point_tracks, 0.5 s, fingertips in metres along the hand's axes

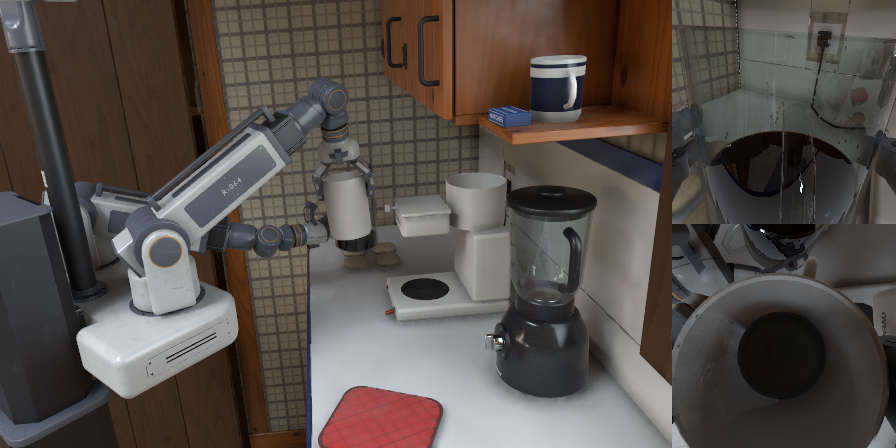R 24 -76 1337, 16 78 60, 99 -15 -7, 92, tips 0 -58 145, 12 50 147, -12 52 147. L 42 2 1542, 88 -17 44, 47 27 -84, 107, tips 0 64 146, 12 -60 147, -12 -60 147. Camera 686, -7 -94 -34
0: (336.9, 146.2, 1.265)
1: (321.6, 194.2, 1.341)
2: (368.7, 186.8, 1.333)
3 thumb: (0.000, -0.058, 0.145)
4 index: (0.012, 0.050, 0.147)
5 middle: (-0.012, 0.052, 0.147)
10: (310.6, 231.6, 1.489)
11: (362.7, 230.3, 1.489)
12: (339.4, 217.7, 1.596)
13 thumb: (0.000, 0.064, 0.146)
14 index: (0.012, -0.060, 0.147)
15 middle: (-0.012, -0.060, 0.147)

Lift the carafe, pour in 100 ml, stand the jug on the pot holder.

0: (354.6, 171.3, 1.155)
1: (335.4, 219.1, 1.233)
2: (380.4, 216.9, 1.226)
3 thumb: (0.000, -0.025, 0.144)
4 index: (0.012, 0.024, 0.145)
5 middle: (-0.012, 0.025, 0.145)
10: (322.7, 245.6, 1.440)
11: (374.8, 242.8, 1.447)
12: (352.2, 230.8, 1.541)
13 thumb: (0.000, 0.034, 0.147)
14 index: (0.012, -0.035, 0.148)
15 middle: (-0.012, -0.034, 0.148)
